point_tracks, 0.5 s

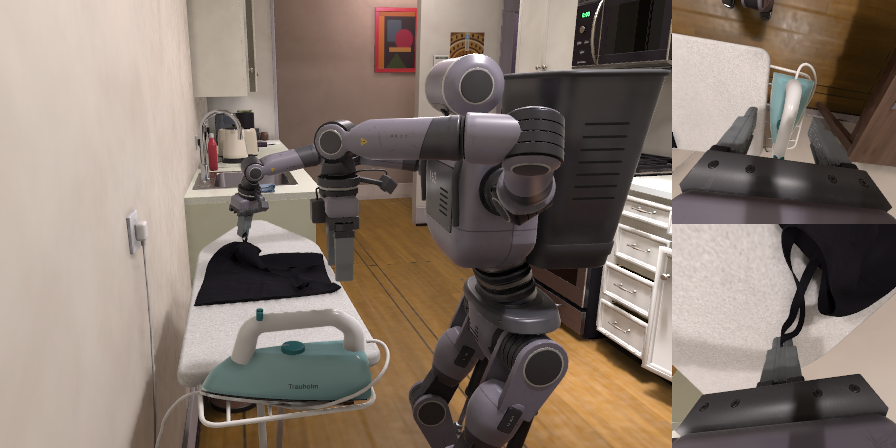R -285 25 1600, -21 88 42, -66 19 -73, 2. L 6 69 878, 2 97 24, 16 24 -96, 72. Camera 1364, -1 -97 -25
0: (247.6, 195.8, 1.550)
1: (244.8, 230.5, 1.608)
2: (239.1, 232.0, 1.592)
10: (337.6, 194.1, 0.849)
11: (343.8, 273.4, 0.834)
12: (334.4, 256.1, 0.923)

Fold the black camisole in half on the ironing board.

0: (246.2, 173.8, 1.454)
1: (237.1, 210.7, 1.509)
2: (232.5, 211.8, 1.492)
10: (337.4, 194.1, 0.849)
11: (343.6, 273.4, 0.834)
12: (334.3, 256.1, 0.923)
